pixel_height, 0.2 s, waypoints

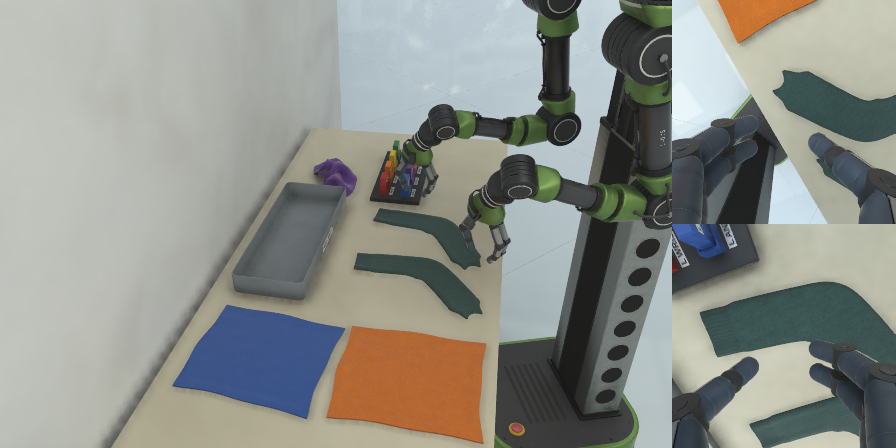R 198 953 1611, 0 100 0, 89 0 -45, 43, tips 0 -31 146, 12 30 147, -12 29 147. L 311 895 1216, 1 100 0, -70 1 72, 43, tips 0 30 146, 12 -31 147, -12 -30 147. Base. Camera 1080, -2 55 83, 100 4 0

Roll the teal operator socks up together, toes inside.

R406189111500498500499t500500501i500500499m500501500 L476242164501510501501t500501500i500500500m500500500 B500500500
